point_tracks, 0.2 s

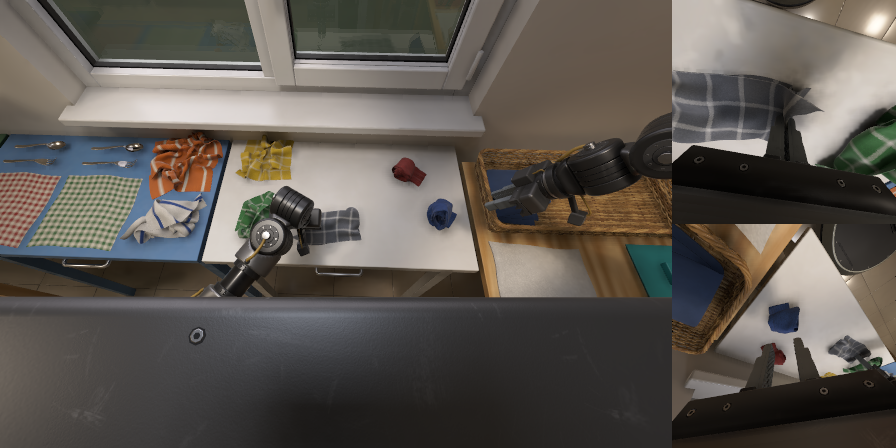R 378 -56 648, -33 18 93, -60 72 -35, 28. L -93 6 791, 1 20 98, -100 -3 1, 3. Base. Head 0 64. Camera 1539, 0 -43 -90
0: (546.7, 183.4, 0.537)
1: (497.8, 192.5, 0.657)
2: (489.9, 206.3, 0.640)
10: (297.1, 215.7, 0.673)
11: (299.2, 224.9, 0.791)
12: (306.9, 225.2, 0.791)
base: (0.000, 0.000, 0.000)
head: (0.001, 1.121)

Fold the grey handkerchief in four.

10: (296.5, 216.9, 0.678)
11: (298.4, 225.8, 0.796)
12: (306.5, 226.0, 0.796)
